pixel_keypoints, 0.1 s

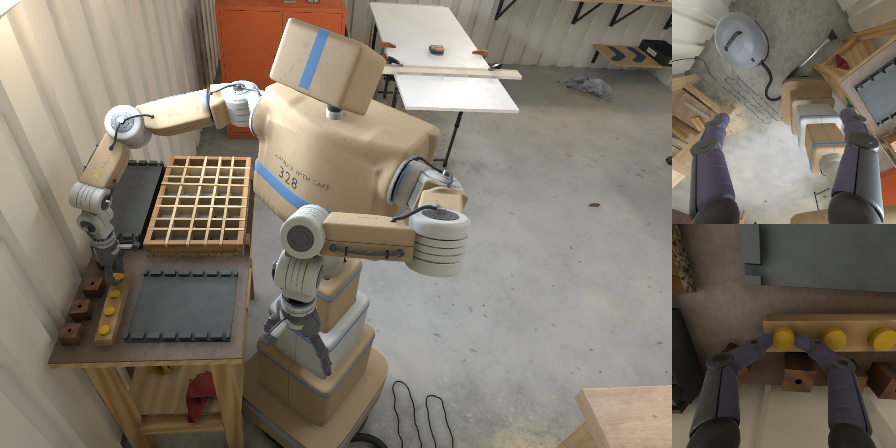R -641 152 1339, -8 72 69, 7 70 -71, 23, tips 0 -20 146, 0 19 146. L -76 244 894, -8 71 70, -81 -45 37, 126, tips 0 75 146, 0 -74 147. Base. Camera 1137, 8 -71 -69

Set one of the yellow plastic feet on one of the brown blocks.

R271530494283566490281577499t500512495i500482492 L462631500 B500500500
